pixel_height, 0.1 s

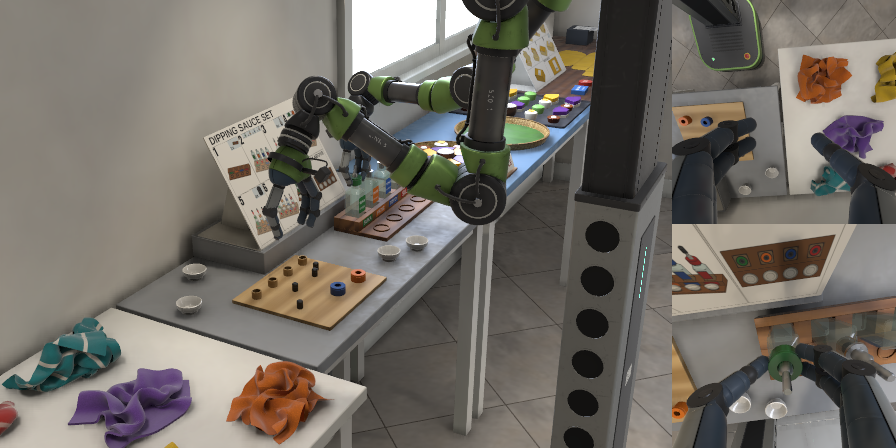R 37 824 2187, 2 100 2, 53 -3 85, 28, tips 0 -24 145, 12 20 146, -12 22 147. L -90 656 1497, 0 100 0, -64 0 -77, 59, tips 0 38 145, 12 -38 146, -12 -38 146. Base. Camera 968, -1 40 92, 100 1 0

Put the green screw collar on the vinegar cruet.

R354177145500455500504t500497500i500503500m500503500 L291224313500500500501t500500500i500500500m500500500 B500500500
